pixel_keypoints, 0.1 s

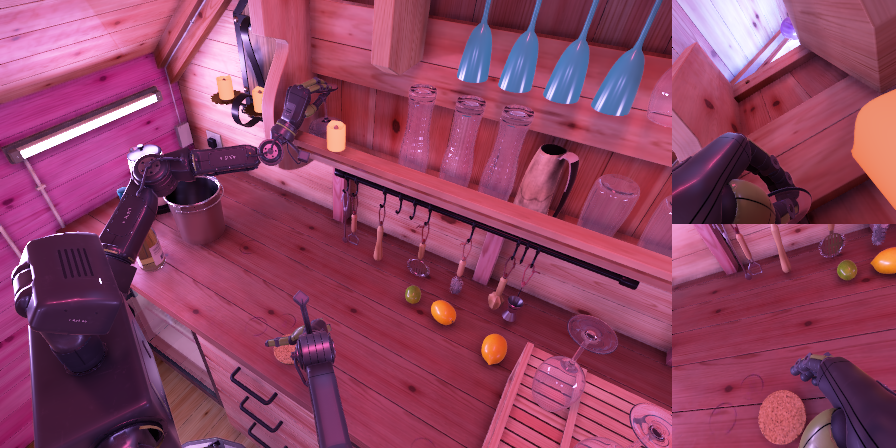R -105 263 994, -69 25 69, 68 -11 72, 96, tips 15 -25 115, 21 118 116, 4 120 116, -12 122 112, -28 118 91. L -27 -354 1106, 69 -50 52, 2 73 68, 0, tips 16 -43 123, 21 -55 125, 9 -54 125, -10 -41 57, -22 -42 52. Camera 1001, 0 -75 -66

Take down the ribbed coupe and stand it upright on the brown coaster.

R493641514436647490467641502t500510505i500495502m500497501r500500499l500500500 L454316488487294485487284484t504469482i498517492m496515492r499499500l500500499
